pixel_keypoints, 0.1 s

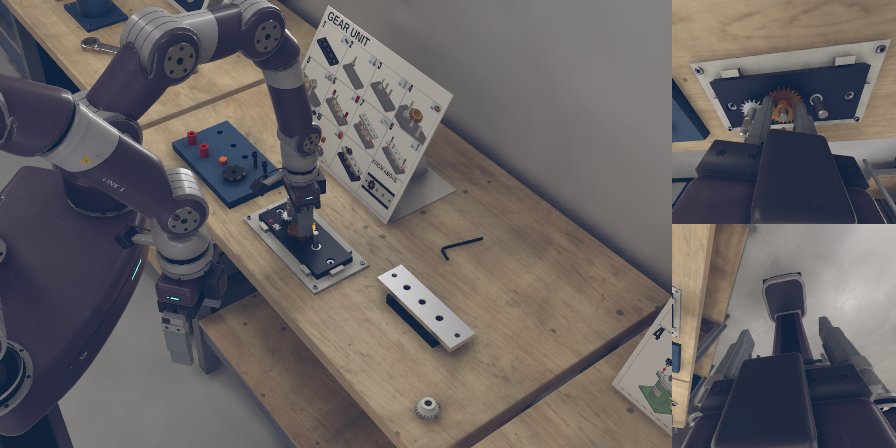R -188 137 1198, 0 73 68, -25 66 -71, 94. L -67 -1 1768, 0 73 68, 32 65 -69, 32. Base. Camera 1256, 0 -73 -68

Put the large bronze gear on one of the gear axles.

R352557500 L464429500469511498461483501 B500500500
